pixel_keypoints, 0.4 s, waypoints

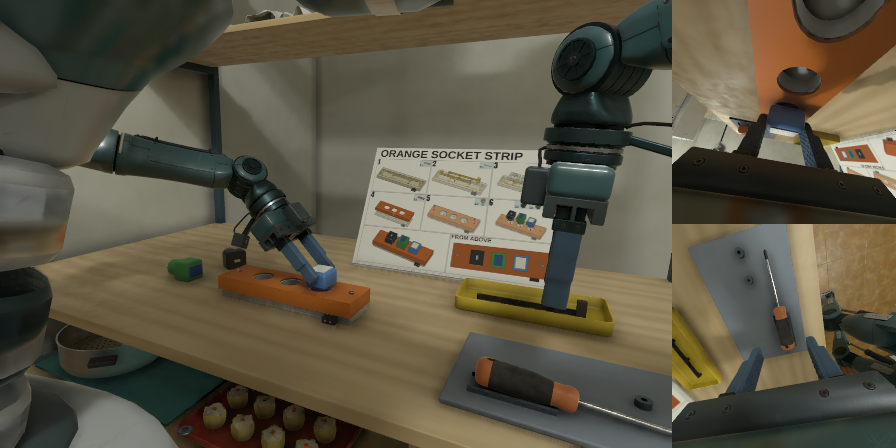R 222 60 408, -7 97 23, -48 17 -86, 60. L -29 78 679, 62 77 -17, 46 -18 87, 45. Base. Camera 281, 1 -98 -20

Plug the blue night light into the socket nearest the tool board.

R742410503718571502717606503 L440495502490571496474585508 B500500500
